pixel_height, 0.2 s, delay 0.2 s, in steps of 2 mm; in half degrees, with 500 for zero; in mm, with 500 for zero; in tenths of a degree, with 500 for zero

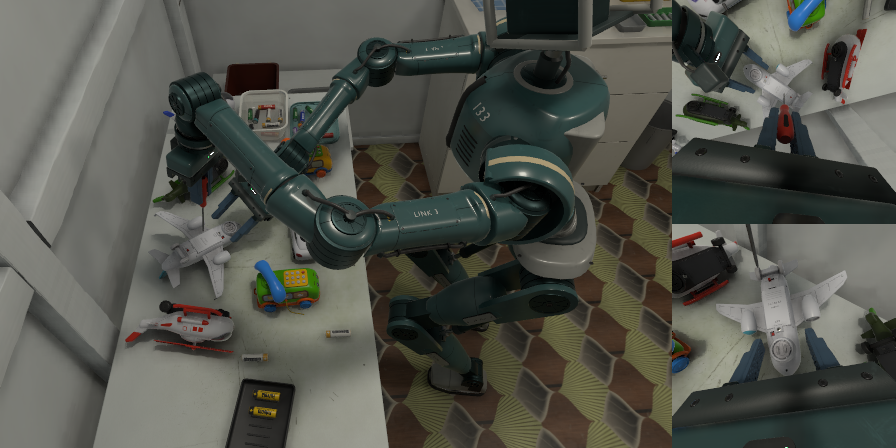R -237 808 630, -70 61 -38, -65 -30 70, 58. L -246 639 574, -17 98 -4, -41 -11 -91, 17. Base. Camera 1614, 0 79 62, 100 0 0

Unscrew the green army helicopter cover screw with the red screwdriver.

R232208425500500500500 L200192488500500500492 B500500500
